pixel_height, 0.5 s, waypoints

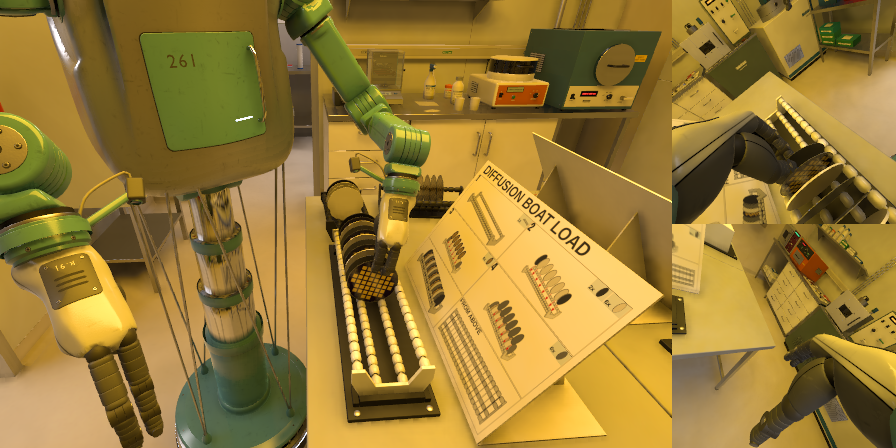R -198 305 226, 0 100 0, 64 0 -77, 96, tips 15 -12 123, 21 106 124, 4 106 125. L 81 399 546, -15 98 14, 0 -14 99, 0, tips 15 -40 124, 21 -53 125, 4 -52 125. Base. Camera 517, 0 50 87, 100 -1 0

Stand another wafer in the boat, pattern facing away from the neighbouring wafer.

R128380212 L377264119499500501503t500503500i500499500m500497500 B500500500
